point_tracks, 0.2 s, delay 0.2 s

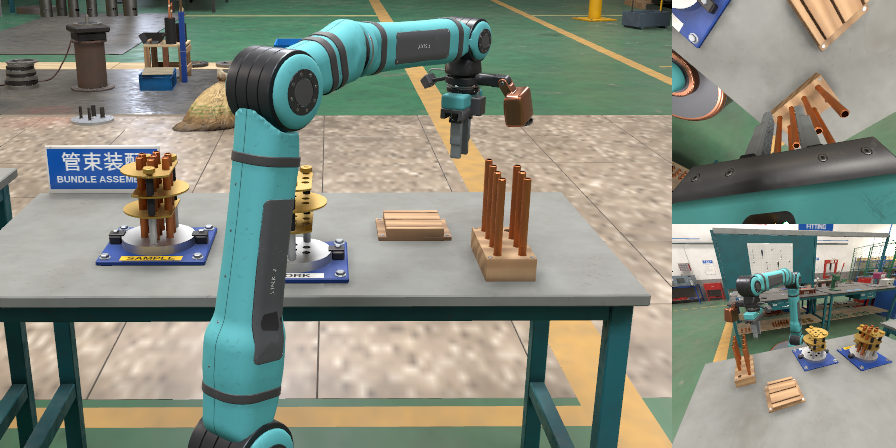R 252 -150 1810, -1 95 32, 48 -28 83, 30. Base. Camera 680, 0 -95 -32
0: (461.5, 90.7, 1.771)
1: (453.9, 151.8, 1.789)
2: (462.8, 146.7, 1.831)
base: (0.000, 0.000, 0.000)

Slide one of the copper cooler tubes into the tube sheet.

0: (496.8, 92.1, 1.787)
1: (489.2, 152.8, 1.804)
2: (497.2, 147.6, 1.846)
